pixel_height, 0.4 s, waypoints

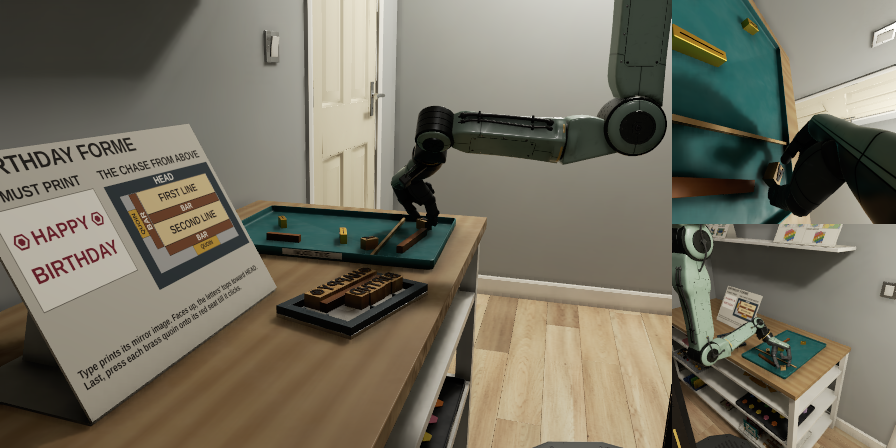R 194 314 1320, 38 88 29, -54 -4 84, 21, tips 20 28 148, 20 84 150, 8 52 89, -13 48 79. Base. Camera 349, 0 24 97, 100 0 0

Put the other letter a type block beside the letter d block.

R422216031500500500498t500502500i500497500m500500500r500500500
